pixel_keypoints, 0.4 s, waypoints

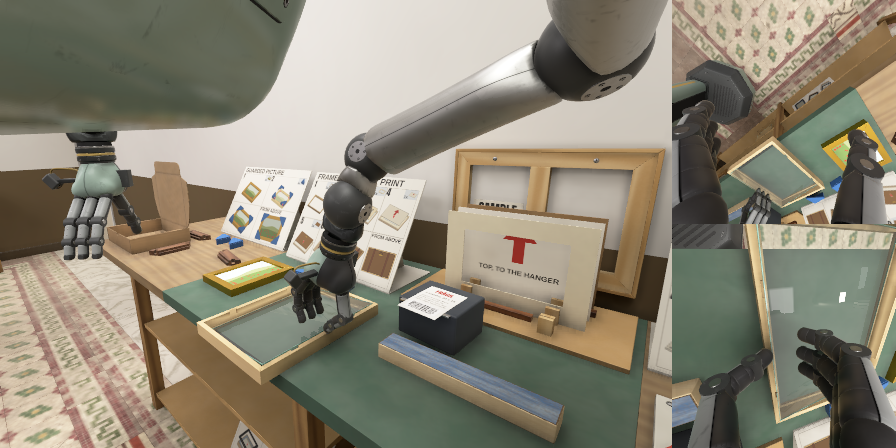R -28 175 633, -20 88 43, -70 -43 56, 26, tips 0 -22 143, 23 24 147, 0 22 146, -23 24 147. L -429 30 657, 3 97 23, -2 -23 97, 126, tips 0 84 140, 23 -83 142, 0 -82 142, -23 -82 142. Base. Camera 368, -2 -97 -24

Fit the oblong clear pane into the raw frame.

R496558501492649498478630495t500500502i500496500m500497500r500496500 L266428500t500499500i500500500m500500500r500500500 B500500500
